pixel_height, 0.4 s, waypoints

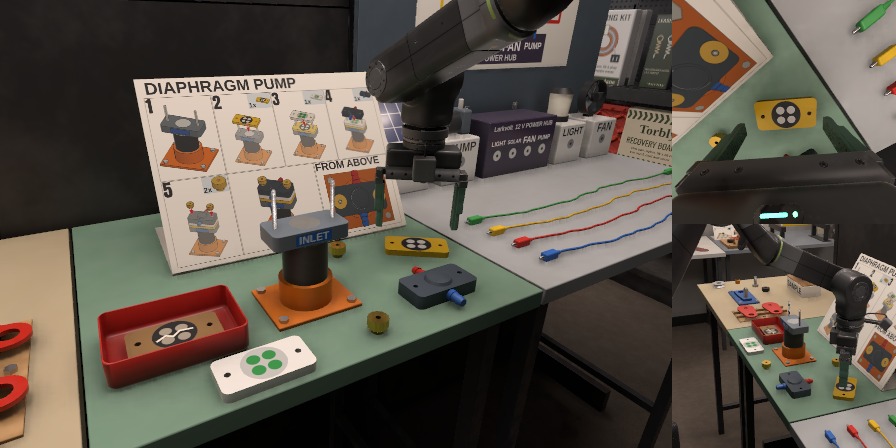R 135 284 680, -1 100 -1, 100 1 -9, 110. Camera 340, 0 40 92, 100 -1 0

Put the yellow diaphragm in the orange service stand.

R417228037500500500500
